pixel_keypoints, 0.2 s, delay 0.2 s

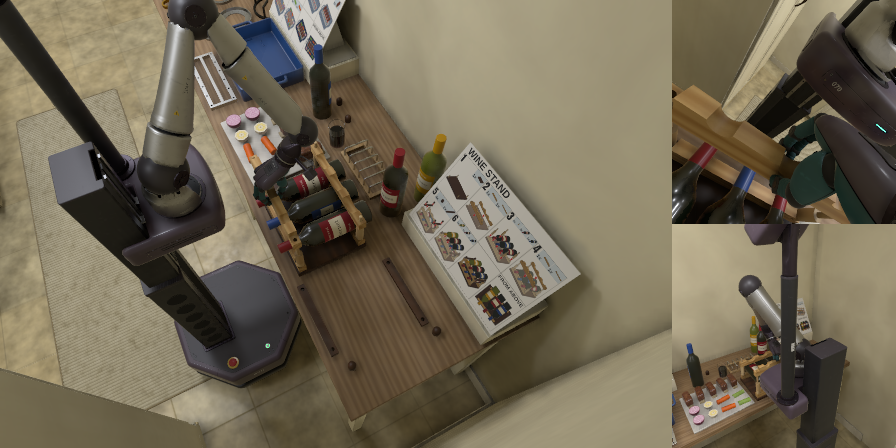R -177 -74 1242, 0 49 87, -89 39 -22, 19, tips 14 29 124, 23 63 125, 6 63 125, -10 42 56, -22 42 51. Base. Camera 1255, -2 -49 -87

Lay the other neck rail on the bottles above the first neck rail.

R432426505441460504434465506t502517495i500492498m500492497r500500501l501499501 B500500500
